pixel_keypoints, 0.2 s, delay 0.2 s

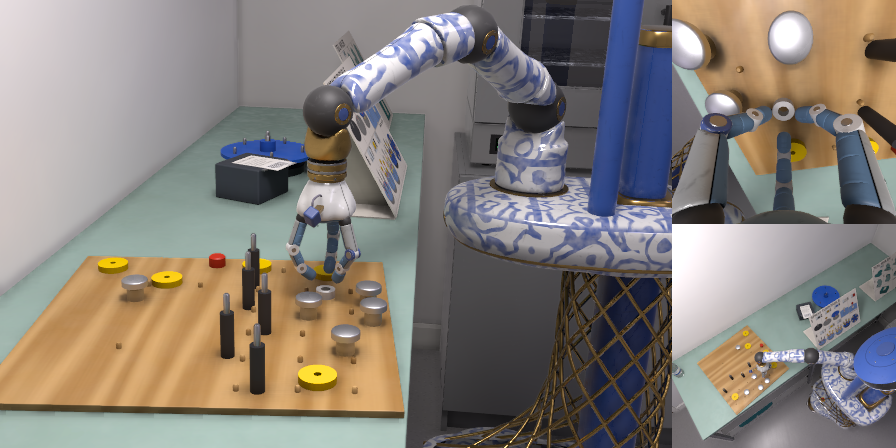R -16 73 1288, -2 95 31, -74 -22 64, 31, tips 0 -24 146, 20 12 145, -20 11 145. Base. Camera 530, 2 -95 -32

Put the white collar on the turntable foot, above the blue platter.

R490462501503579499475565503t500497502i503502502m496503502
